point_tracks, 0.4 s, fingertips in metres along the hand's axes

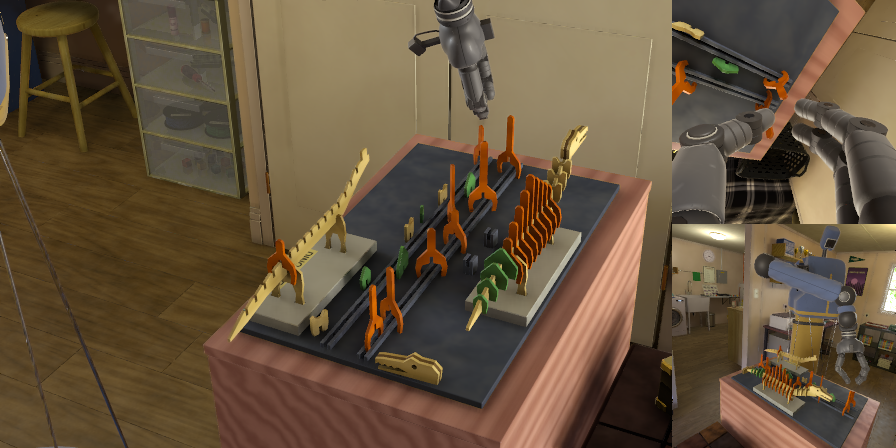R 243 -210 1768, 31 66 68, 2 -72 69, 20, tips 0 -22 177, 15 21 178, -15 21 178. Base. Camera 927, -5 -85 -53
0: (463.2, 43.0, 1.686)
1: (479.9, 106.2, 1.754)
2: (478.1, 90.9, 1.782)
3 thumb: (0.000, -0.022, 0.177)
4 index: (0.015, 0.021, 0.178)
5 middle: (-0.015, 0.021, 0.178)
base: (0.000, 0.000, 0.000)

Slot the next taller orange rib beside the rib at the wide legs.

0: (465.3, 55.3, 1.713)
1: (483.2, 117.9, 1.778)
2: (483.1, 102.8, 1.806)
